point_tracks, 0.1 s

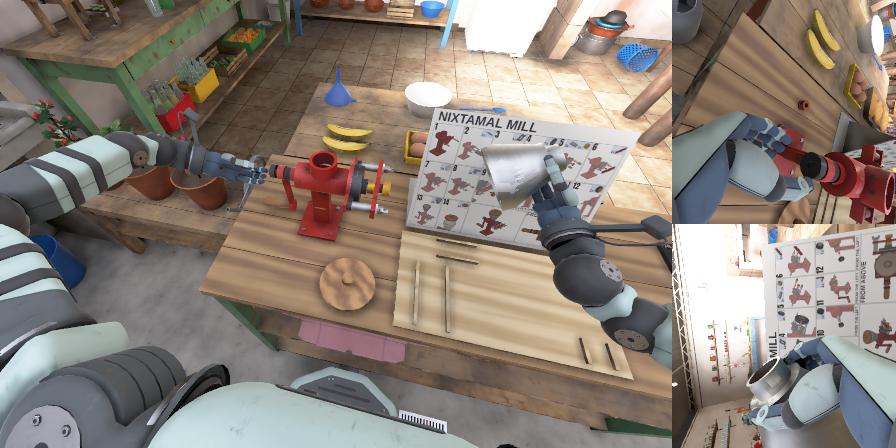R 363 -103 455, -26 -96 8, 54 -8 84, 55, tips 13 4 105, 18 66 105, 4 77 105, -10 83 102. L -184 -130 627, 98 18 -12, -11 -6 -99, 44, tips 13 -11 105, 17 -68 105, 3 -68 105, -11 -68 102. Base. Camera 607, 0 -57 -82
0: (569.3, 230.5, 0.445)
1: (549.0, 160.5, 0.423)
2: (543.6, 165.4, 0.486)
3: (0.013, 0.004, 0.105)
4: (0.018, 0.066, 0.105)
5: (0.004, 0.077, 0.105)
6: (-0.010, 0.083, 0.102)
10: (210.6, 160.4, 0.642)
11: (251.4, 164.2, 0.595)
12: (262.4, 171.4, 0.659)
13: (0.013, -0.011, 0.105)
14: (0.017, -0.068, 0.105)
15: (0.003, -0.068, 0.105)
16: (-0.011, -0.068, 0.102)
base: (0.000, 0.000, 0.000)

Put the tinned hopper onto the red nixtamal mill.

0: (539.5, 223.6, 0.458)
1: (524.7, 154.1, 0.436)
2: (516.6, 159.9, 0.491)
3: (0.015, 0.040, 0.098)
4: (0.017, 0.046, 0.100)
5: (0.004, 0.067, 0.104)
6: (-0.011, 0.077, 0.103)
10: (210.5, 160.5, 0.641)
11: (251.2, 164.3, 0.595)
12: (262.2, 171.4, 0.658)
13: (0.012, -0.011, 0.105)
14: (0.018, -0.068, 0.105)
15: (0.004, -0.068, 0.105)
